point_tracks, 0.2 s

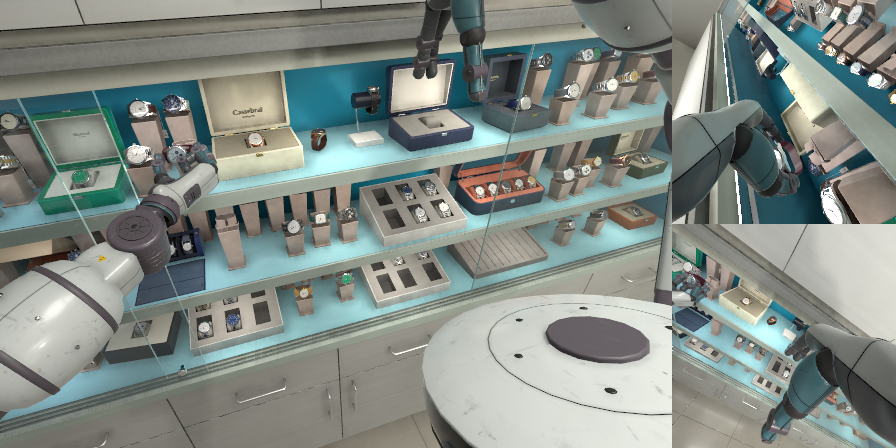R 165 -218 529, 4 82 57, -30 -54 79, 119, tips 21 -14 152, 30 130 154, 6 130 155. L -328 -147 755, -50 -67 54, -86 37 -35, 38, tips 22 -18 153, 21 -96 155, 9 -56 78. Camera 1768, -4 -82 -57
0: (459.9, -22.7, 0.460)
1: (475.2, 86.8, 0.474)
2: (423.4, 66.6, 0.584)
3: (0.021, -0.014, 0.152)
4: (0.030, 0.130, 0.154)
5: (0.006, 0.130, 0.155)
10: (196.4, 188.8, 0.690)
11: (165.6, 157.5, 0.745)
12: (193.3, 149.4, 0.765)
13: (0.022, -0.018, 0.153)
14: (0.021, -0.096, 0.155)
15: (0.009, -0.056, 0.078)

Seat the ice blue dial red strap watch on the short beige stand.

0: (459.8, -22.7, 0.461)
1: (475.1, 86.7, 0.474)
2: (423.3, 66.6, 0.584)
10: (196.4, 179.1, 0.704)
11: (169.6, 147.5, 0.760)
12: (189.7, 141.8, 0.775)
13: (0.023, -0.036, 0.151)
14: (0.023, -0.079, 0.153)
